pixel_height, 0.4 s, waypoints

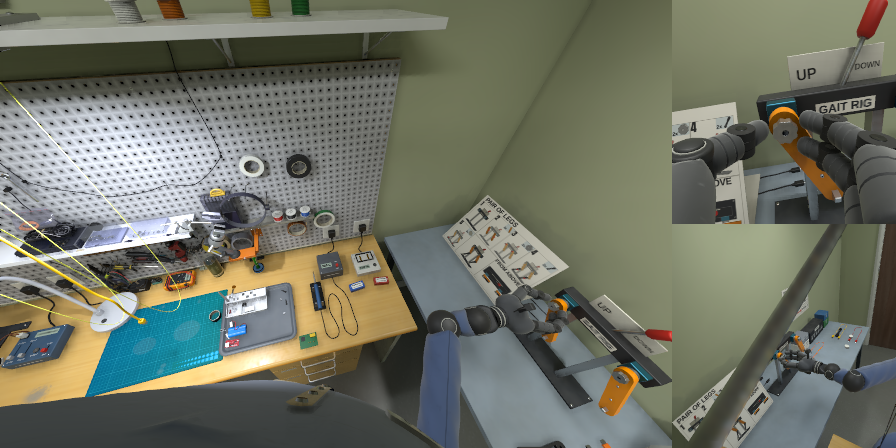R 660 683 291, 98 6 18, 17 20 -97, 31, tips 0 -28 177, 15 25 178, -15 25 178. Base. Camera 959, 0 73 69, 100 0 0

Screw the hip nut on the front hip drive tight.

R549306275408494483501t500500500i500500500m500501500 B500500500
